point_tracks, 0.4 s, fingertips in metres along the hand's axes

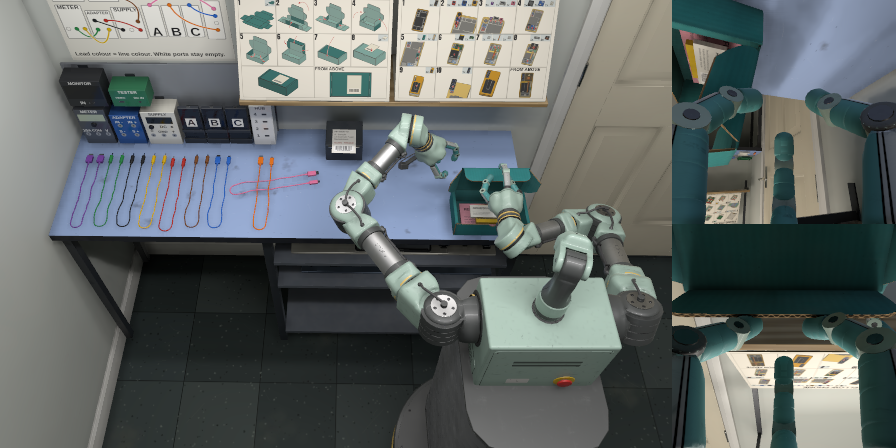R 460 -136 1802, 3 -75 66, -87 -34 -35, 38, tips 0 -28 146, 22 13 146, -24 14 146. L 320 -178 1890, 52 30 80, -68 -41 60, 40, tips 0 28 147, 25 -14 147, -24 -14 147. Base. Camera 2421, -1 -57 -82
0: (505.5, 205.9, 1.723)
1: (507.2, 178.2, 1.813)
2: (490.9, 170.6, 1.792)
3 thumb: (0.000, -0.028, 0.146)
4 index: (0.022, 0.013, 0.146)
5 middle: (-0.024, 0.014, 0.146)
10: (427.3, 146.2, 1.794)
11: (436.0, 158.8, 1.908)
12: (452.1, 166.1, 1.872)
13 thumb: (0.000, 0.028, 0.147)
14 index: (0.025, -0.014, 0.147)
15 middle: (-0.024, -0.014, 0.147)
base: (0.000, 0.000, 0.000)

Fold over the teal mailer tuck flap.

0: (503.3, 211.1, 1.747)
1: (505.7, 185.5, 1.841)
2: (487.7, 176.8, 1.819)
3 thumb: (0.000, -0.031, 0.147)
4 index: (0.031, 0.012, 0.148)
10: (427.4, 146.3, 1.793)
11: (436.1, 158.8, 1.907)
12: (452.2, 166.2, 1.870)
14 index: (0.024, -0.014, 0.147)
15 middle: (-0.025, -0.013, 0.146)
